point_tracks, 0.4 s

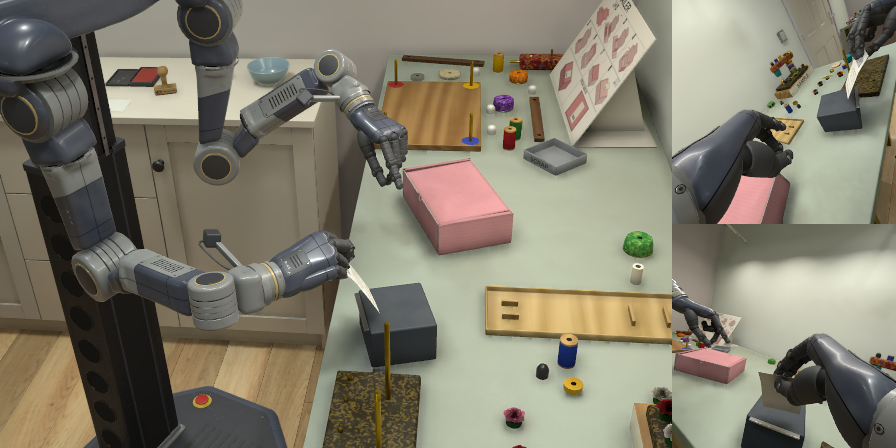R 2 56 1387, 49 15 86, 71 -64 -29, 0, tips 15 41 123, 23 52 124, 6 54 124, -10 43 56, -22 42 51. L 88 -82 1618, 16 97 21, -60 -7 80, 11, tips 18 -48 122, 24 -100 126, 6 -48 123, -10 -41 61, -22 -40 55. Base. Camera 978, -4 -84 -54
0: (295.9, 248.6, 1.285)
1: (331.8, 262.2, 1.390)
2: (340.8, 254.3, 1.384)
3: (0.015, 0.041, 0.123)
4: (0.023, 0.052, 0.124)
5: (0.006, 0.054, 0.124)
6: (-0.010, 0.043, 0.056)
7: (-0.022, 0.042, 0.051)
10: (372.8, 114.2, 1.593)
11: (377.2, 178.5, 1.630)
12: (388.1, 179.1, 1.605)
13: (0.018, -0.048, 0.122)
14: (0.024, -0.100, 0.126)
15: (0.006, -0.048, 0.123)
16: (-0.010, -0.041, 0.061)
17: (-0.022, -0.040, 0.055)
base: (0.000, 0.000, 0.000)

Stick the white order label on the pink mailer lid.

0: (320.5, 225.2, 1.328)
1: (353.5, 239.5, 1.434)
2: (362.3, 231.8, 1.428)
3: (0.015, 0.046, 0.122)
4: (0.022, 0.049, 0.123)
5: (0.006, 0.050, 0.122)
6: (-0.010, 0.042, 0.056)
7: (-0.021, 0.041, 0.051)
10: (386.5, 107.0, 1.642)
11: (391.4, 169.3, 1.682)
12: (405.1, 168.8, 1.658)
13: (0.016, -0.045, 0.122)
14: (0.024, -0.101, 0.126)
15: (0.006, -0.049, 0.125)
17: (-0.021, -0.040, 0.055)
